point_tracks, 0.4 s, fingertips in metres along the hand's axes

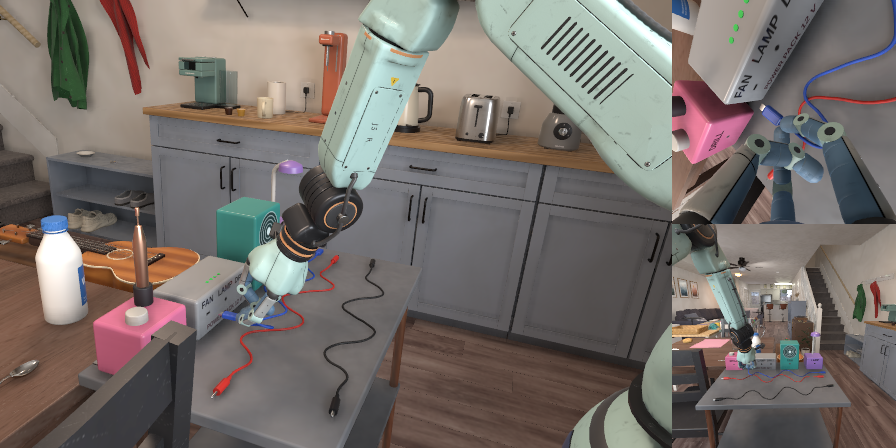R -149 145 795, -56 72 41, 78 62 -2, 11, tips 0 28 102, 6 1 144, -7 1 144. Base. Camera 471, 6 -94 -34
0: (281.3, 261.5, 0.746)
1: (235.2, 306.7, 0.795)
2: (250.4, 318.9, 0.795)
3 thumb: (0.000, 0.028, 0.102)
4 index: (0.006, 0.001, 0.144)
5 middle: (-0.007, 0.001, 0.144)
base: (0.000, 0.000, 0.000)

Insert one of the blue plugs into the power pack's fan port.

0: (274.8, 265.3, 0.747)
1: (231.7, 308.9, 0.802)
2: (247.4, 322.1, 0.799)
4 index: (-0.009, -0.002, 0.134)
5 middle: (0.006, 0.000, 0.137)
